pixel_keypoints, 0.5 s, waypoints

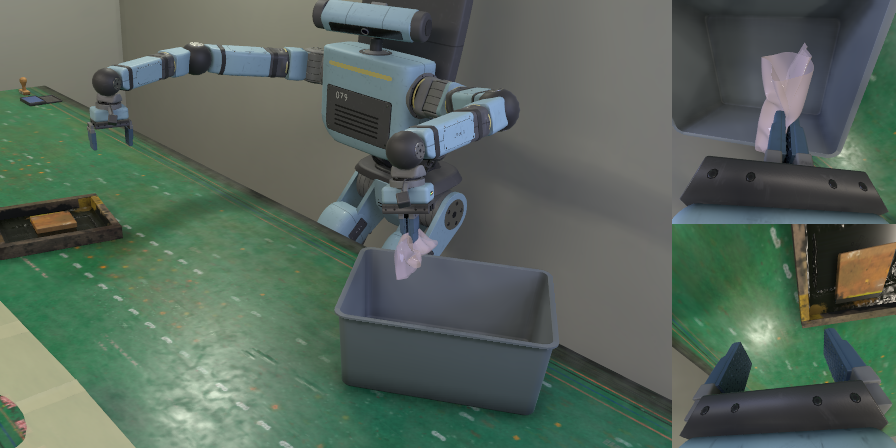R -637 -231 2146, -5 92 40, -85 17 -49, 90. L 150 23 1524, 8 97 22, -93 -1 36, 3. Camera 896, 5 -91 -40

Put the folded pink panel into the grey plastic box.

R273316500 L606538499609626494617625496
